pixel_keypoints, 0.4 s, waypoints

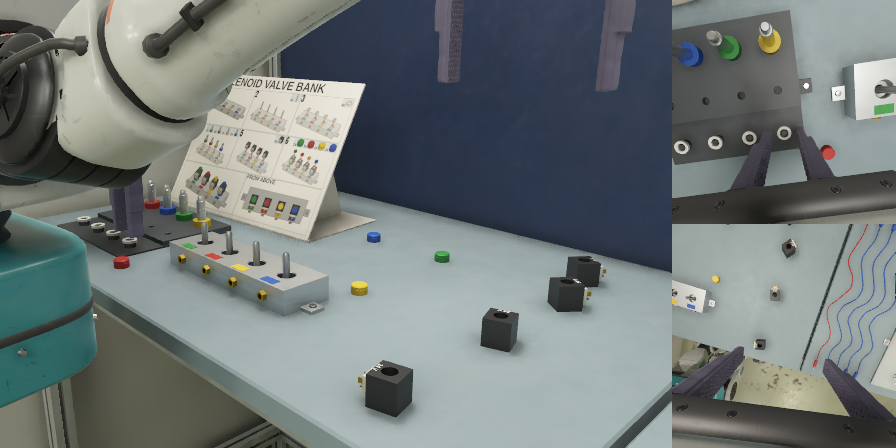R 159 -129 553, -1 96 28, 80 18 -58, 128. L -347 4 1087, -1 96 28, 70 21 -69, 40. Base. Camera 339, 1 -96 -28

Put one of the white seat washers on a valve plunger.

R697096500 L288410504303520504286509503 B500500500
